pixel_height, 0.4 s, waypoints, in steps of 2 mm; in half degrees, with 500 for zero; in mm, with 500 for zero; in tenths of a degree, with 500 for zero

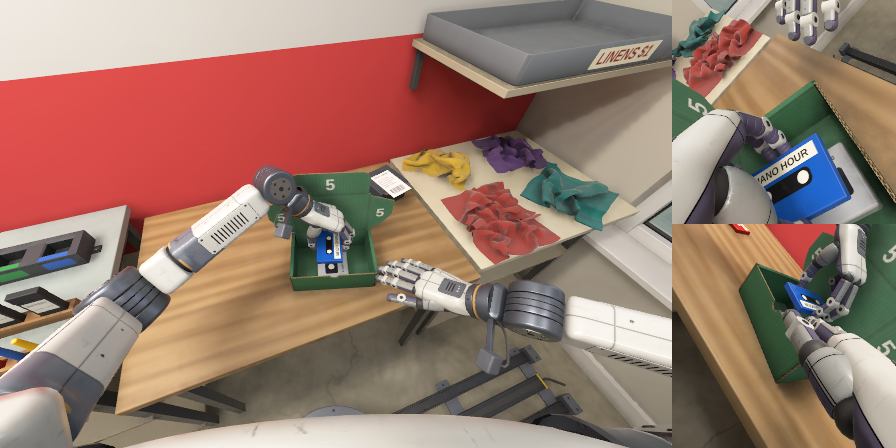R 171 544 224, -16 98 12, -77 -20 61, 29, tips 56 104 74, 27 144 97, 4 153 102, -18 144 98, -40 123 85. L -18 538 382, 0 100 -1, -100 -1 -8, 59, tips 14 -11 124, 24 -85 125, 6 -87 125, -10 -43 56, -22 -41 51. Base. Camera 1379, 0 76 64, 100 0 0

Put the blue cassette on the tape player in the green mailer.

R414306418500500500501t500500500i500500500m500500500r500500500l500500500 L331244420500500500486t501486499i499511499m500502500r500500500l501500500 B500500500
